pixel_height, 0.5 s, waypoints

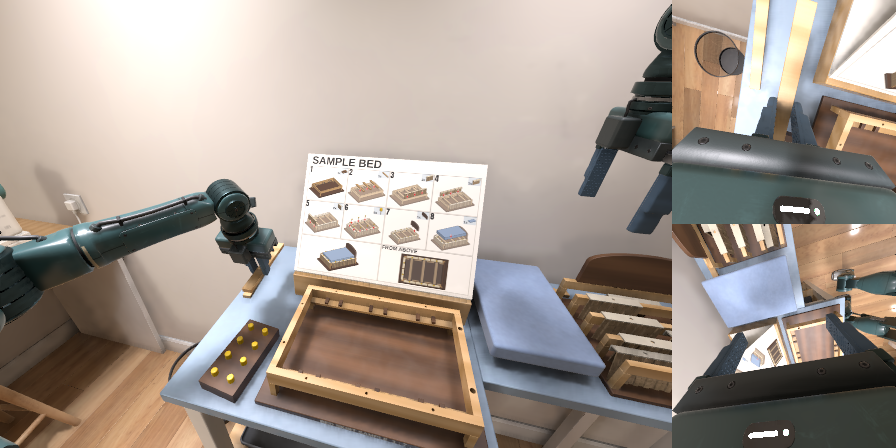R 388 154 339, 0 100 0, -27 0 -96, 110. L -179 389 495, 7 96 28, 98 -1 -22, 21. Base. Head 16 29. Camera 503, 0 48 88, 100 0 0

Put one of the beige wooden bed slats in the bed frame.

R612202350500500500500 L257296123499500500479 B500500500
